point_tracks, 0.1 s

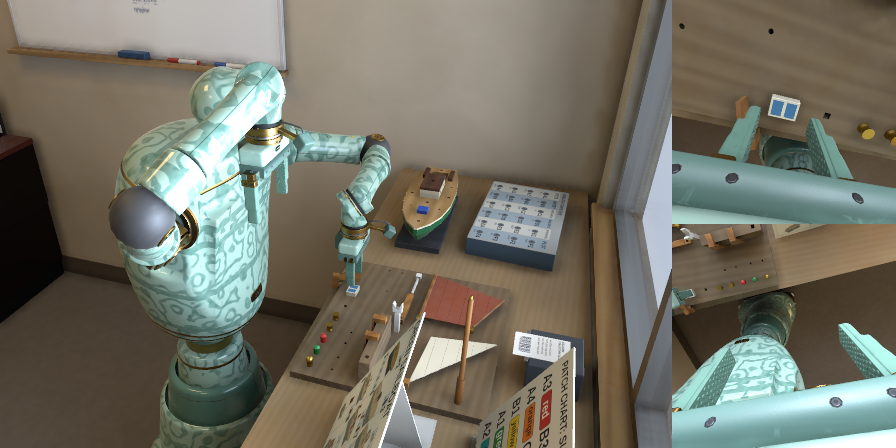R -122 -41 1115, 1 87 50, -33 47 -82, 110. L 46 127 1549, 1 86 51, -32 49 -81, 50. Base. Camera 1800, -1 -87 -50
0: (263.3, 138.2, 1.055)
1: (281.9, 184.9, 1.168)
2: (252.0, 216.9, 1.062)
10: (353.6, 232.8, 1.487)
11: (349.0, 281.2, 1.520)
12: (357.3, 265.8, 1.577)
base: (0.000, 0.000, 0.000)

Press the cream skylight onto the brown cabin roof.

0: (263.2, 138.2, 1.055)
1: (281.9, 184.9, 1.168)
2: (251.9, 216.9, 1.062)
10: (353.2, 236.9, 1.492)
11: (348.6, 285.1, 1.525)
12: (357.0, 269.7, 1.582)
